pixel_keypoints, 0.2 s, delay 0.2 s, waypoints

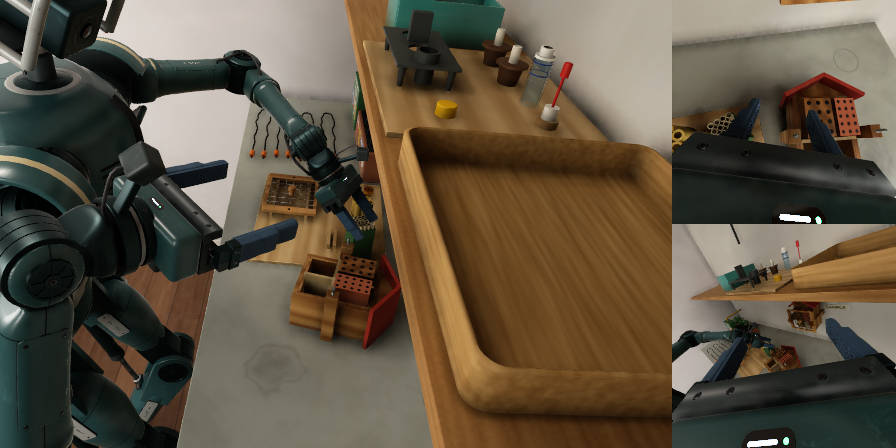R -91 -26 551, 69 -25 68, 68 55 -49, 110. L 61 2 1110, 56 80 24, -42 52 -75, 64. Base. Camera 822, 11 -80 -60

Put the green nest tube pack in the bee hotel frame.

R305506500 L495428505526506522530472524 B500500500
